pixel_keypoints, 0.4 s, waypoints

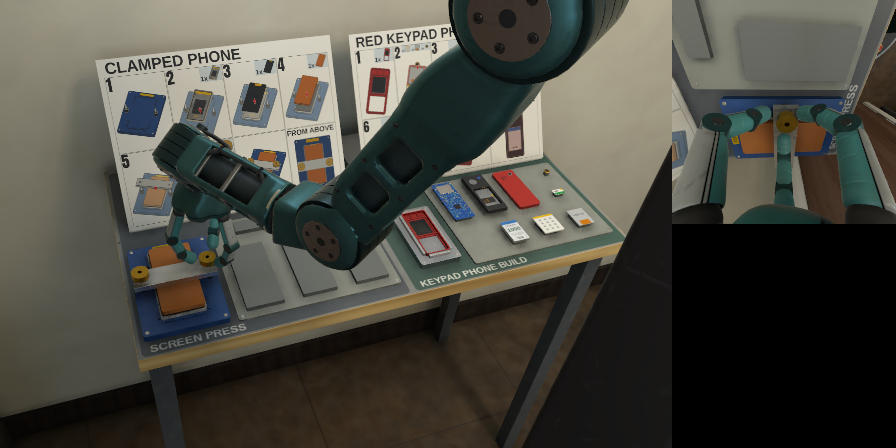R -209 45 1074, -7 79 61, -13 60 -79, 36, tips 0 -27 152, 23 13 153, -23 13 153. Base. Camera 818, 7 -74 -67

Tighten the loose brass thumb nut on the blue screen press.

R363455497363531493378556505t500501500i500500500m501499499 B500500500
